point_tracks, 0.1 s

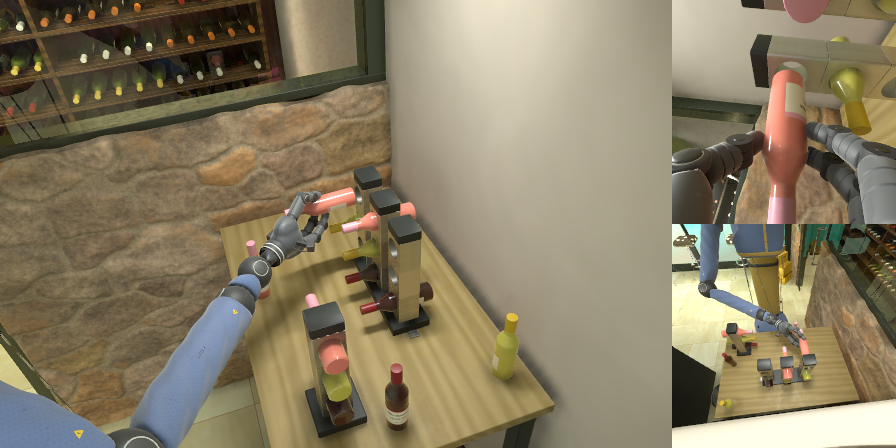R -49 -45 1319, 50 -59 63, 13 77 62, 40, tips 0 -31 176, 15 32 178, -15 31 178. Base. Camera 1010, -8 -79 -61
0: (289.6, 233.7, 1.243)
1: (314.0, 196.2, 1.300)
2: (317.5, 214.7, 1.337)
3: (0.000, -0.031, 0.176)
4: (0.015, 0.032, 0.178)
5: (-0.015, 0.031, 0.178)
base: (0.000, 0.000, 0.000)

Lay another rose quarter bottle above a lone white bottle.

0: (290.8, 232.6, 1.241)
1: (315.8, 198.0, 1.304)
2: (318.1, 212.0, 1.331)
3: (0.000, -0.012, 0.170)
4: (0.015, 0.015, 0.173)
5: (-0.015, 0.016, 0.174)
